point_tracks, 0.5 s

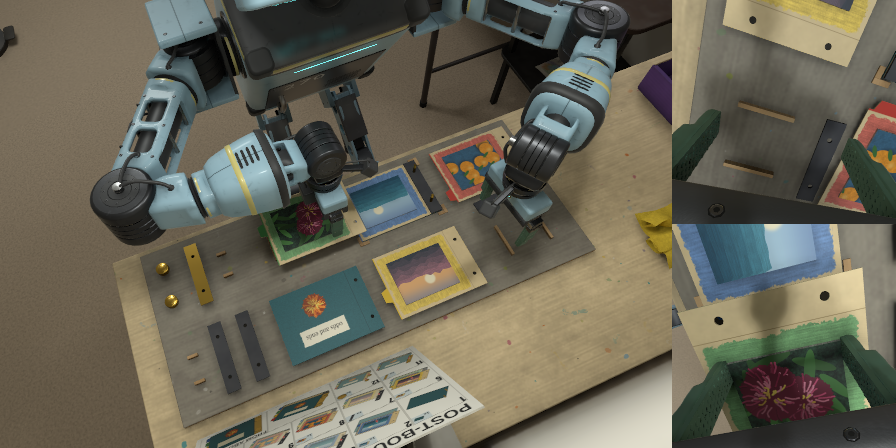R -17 -27 1005, 4 45 89, 38 82 -43, 91. L 316 -14 948, 5 45 89, -46 -78 42, 102. Base. Camera 954, -4 -45 -89
0: (322.6, 177.7, 0.898)
1: (316.3, 187.5, 1.029)
2: (337.1, 232.3, 0.981)
10: (520.3, 182.4, 0.841)
11: (483.7, 191.1, 0.974)
12: (522.5, 241.3, 0.923)
base: (0.000, 0.000, 0.000)

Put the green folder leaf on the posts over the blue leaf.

0: (393.9, 150.0, 0.916)
1: (379.9, 165.0, 1.045)
2: (401.2, 204.0, 1.001)
10: (520.8, 182.5, 0.842)
11: (484.0, 191.2, 0.974)
12: (522.8, 241.4, 0.923)
